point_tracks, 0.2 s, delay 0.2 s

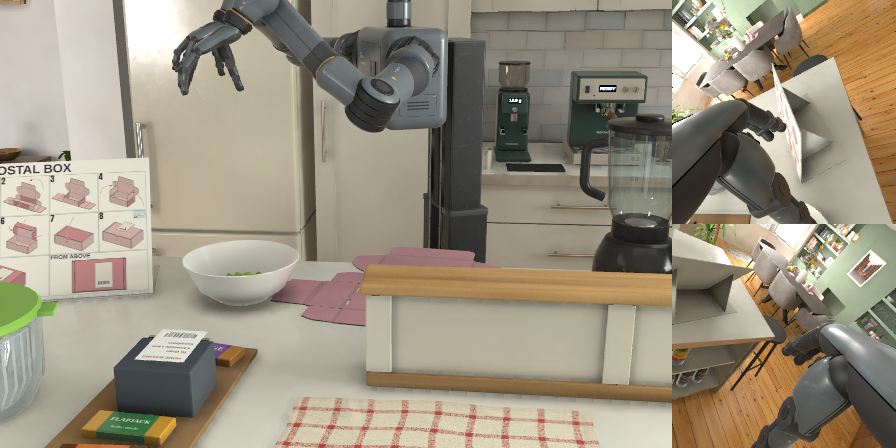R -366 -418 2166, -12 97 20, -87 0 -49, 96, tips 17 -13 122, 29 106 123, 6 107 125, -18 107 121. L -270 -299 1745, 2 96 27, 97 -8 21, 96, tips 17 13 122, 29 -106 123, 6 -107 125, -18 -107 121. Base. Camera 1515, -2 -96 -27
0: (203.2, 22.8, 2.142)
1: (219.8, 70.3, 2.194)
2: (178.8, 66.1, 2.137)
3: (0.017, -0.013, 0.122)
4: (0.029, 0.106, 0.123)
5: (0.006, 0.107, 0.125)
6: (-0.018, 0.107, 0.121)
10: (207.8, 29.0, 1.712)
11: (237.8, 84.6, 1.758)
12: (184.2, 86.8, 1.733)
13: (0.017, 0.013, 0.122)
14: (0.029, -0.106, 0.123)
15: (0.006, -0.107, 0.125)
16: (-0.018, -0.107, 0.121)
base: (0.000, 0.000, 0.000)

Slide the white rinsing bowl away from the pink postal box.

0: (202.9, 22.9, 2.141)
1: (219.5, 70.4, 2.194)
2: (178.5, 66.2, 2.137)
4: (0.029, 0.106, 0.124)
10: (207.4, 29.3, 1.712)
11: (237.4, 84.8, 1.757)
12: (183.7, 87.1, 1.732)
base: (0.096, 0.005, 0.114)
